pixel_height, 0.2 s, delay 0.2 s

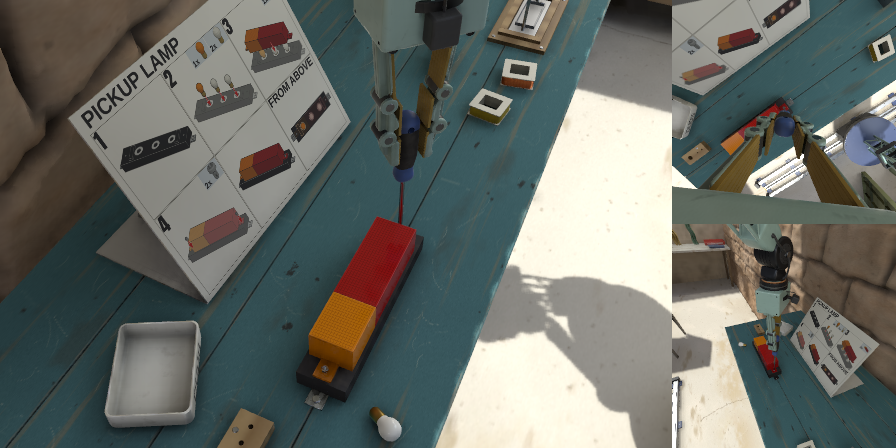R 88 594 671, 0 100 0, 93 0 36, 30. Camera 801, 0 75 67, 100 0 0

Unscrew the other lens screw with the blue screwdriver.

R407138206500566500470
